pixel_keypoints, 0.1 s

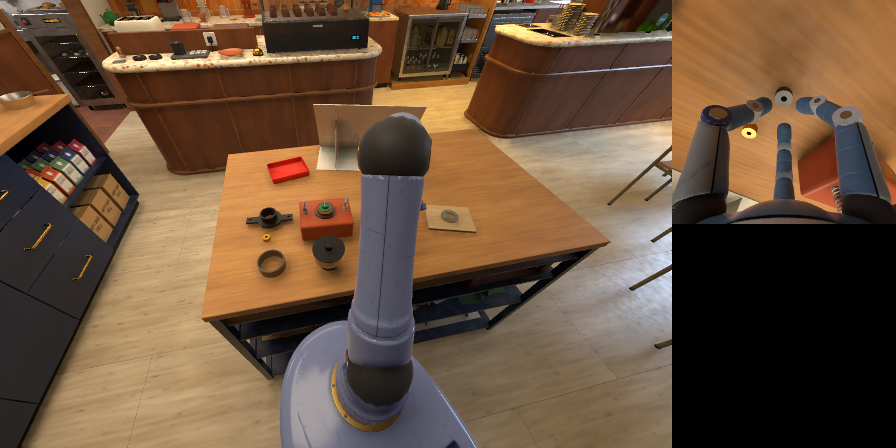R 173 -15 811, 0 67 74, -96 21 -19, 30, tips 0 -24 146, 20 12 147, -19 11 146. Base. Head -30 48. Camera 645, 0 -67 -74

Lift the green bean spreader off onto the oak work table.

R553428447557472452538476454t500498500i502501500m497501500 B500500500
